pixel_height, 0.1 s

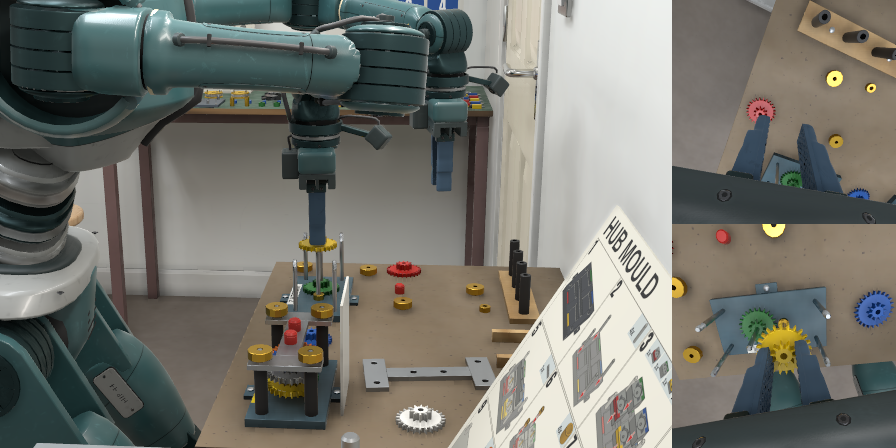R -27 379 1248, 0 100 0, 4 0 -100, 22. L 149 335 1359, 0 100 0, 9 0 -100, 28. Base. Camera 485, 0 28 96, 100 1 0

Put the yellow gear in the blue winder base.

R317235101500499500478 B500500500
